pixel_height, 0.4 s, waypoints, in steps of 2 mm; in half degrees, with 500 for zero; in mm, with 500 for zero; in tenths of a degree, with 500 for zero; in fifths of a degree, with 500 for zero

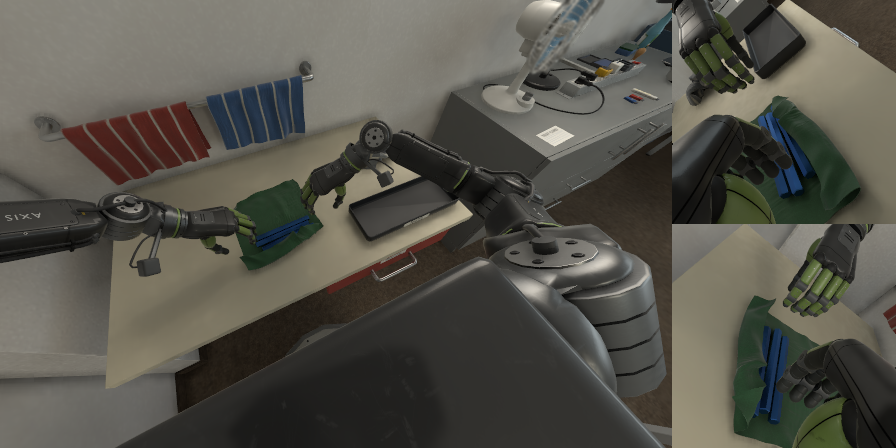R -32 485 364, -14 99 -4, -93 -15 -33, 52, tips 15 13 124, 21 80 126, 4 80 125, -12 81 121, -27 83 109. L -243 496 256, 9 99 5, -90 10 -43, 51, tips 15 -14 124, 21 -80 126, 4 -80 126, -13 -81 122, -28 -83 109. Base. Head -26 57. Camera 1349, 0 84 54, 100 0 0

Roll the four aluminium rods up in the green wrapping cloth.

R324208432500499500500t500500500i500500500m500500500r500500500 L236246425500500501501t500501500i500500500m500500500r500499500l500500500 B500500500
